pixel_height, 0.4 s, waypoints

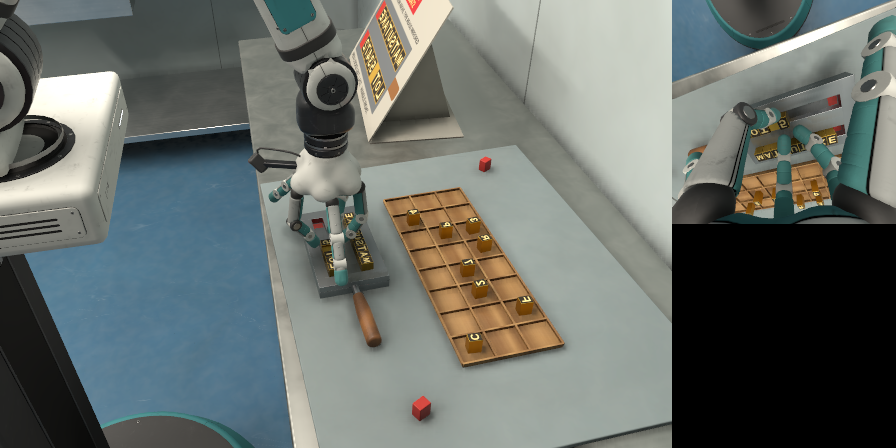R -36 599 745, -4 100 -2, 88 4 47, 24, tips 0 -21 147, 112 -36 130, 12 16 146, -12 16 146, -111 -36 131. Base. Camera 656, -2 61 79, 100 4 0

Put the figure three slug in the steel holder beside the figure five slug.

R351220075500499500501t500500500i501500499m500500500r500500500l498500499 B500500500
